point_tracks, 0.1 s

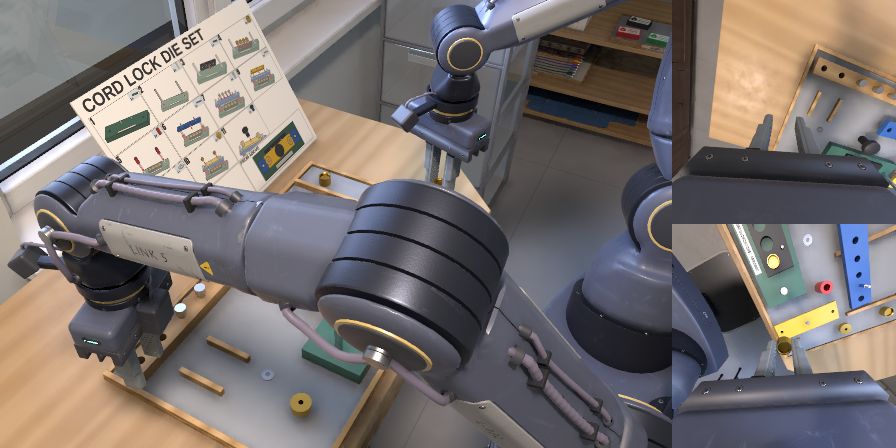R 154 -64 946, 0 74 67, -69 -49 53, 21. L -210 151 698, 0 74 67, 25 -65 72, 32. Base. Camera 740, 0 -74 -67
0: (448.7, 110.2, 0.865)
1: (449.8, 186.0, 0.935)
2: (428.2, 173.6, 0.957)
10: (117.2, 286.5, 0.618)
11: (153.0, 342.5, 0.717)
12: (130.9, 380.7, 0.679)
base: (0.000, 0.000, 0.000)

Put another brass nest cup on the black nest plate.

0: (422.2, 128.2, 0.827)
1: (420.4, 201.8, 0.903)
2: (408.2, 196.5, 0.912)
10: (117.0, 286.5, 0.618)
11: (152.9, 342.6, 0.717)
12: (130.7, 380.7, 0.679)
